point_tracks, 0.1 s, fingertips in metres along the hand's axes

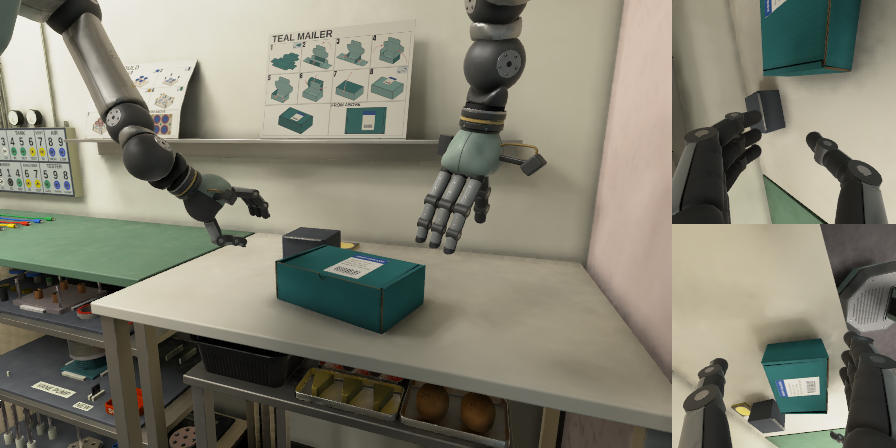R 193 2 613, -7 92 39, -68 24 -69, 126, tips 0 -76 145, 23 74 146, 0 74 146, -23 74 146. L -179 3 810, 56 48 67, -44 86 -26, 51, tips 0 35 145, 23 -34 146, 0 -34 146, -23 -34 147. Base. Camera 315, 0 -98 -21
0: (475.2, 147.4, 0.567)
1: (479.4, 213.8, 0.664)
2: (435.4, 236.6, 0.562)
3 thumb: (0.000, -0.076, 0.145)
4 index: (0.023, 0.074, 0.146)
5 middle: (0.000, 0.074, 0.146)
6 ring: (-0.023, 0.074, 0.146)
10: (201.5, 193.4, 0.730)
11: (238.9, 239.8, 0.801)
12: (256.0, 210.0, 0.820)
13 thumb: (0.000, 0.035, 0.145)
14 index: (0.023, -0.034, 0.146)
15 middle: (0.000, -0.034, 0.146)
16 ring: (-0.023, -0.034, 0.147)
base: (0.000, 0.000, 0.000)

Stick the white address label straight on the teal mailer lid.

0: (474.3, 147.1, 0.567)
1: (478.6, 213.5, 0.664)
2: (434.6, 236.2, 0.563)
3 thumb: (0.000, -0.075, 0.145)
4 index: (0.023, 0.075, 0.146)
5 middle: (0.000, 0.075, 0.147)
10: (201.0, 192.7, 0.729)
11: (238.4, 239.3, 0.801)
12: (255.5, 209.2, 0.819)
14 index: (0.023, -0.033, 0.146)
16 ring: (-0.023, -0.034, 0.146)
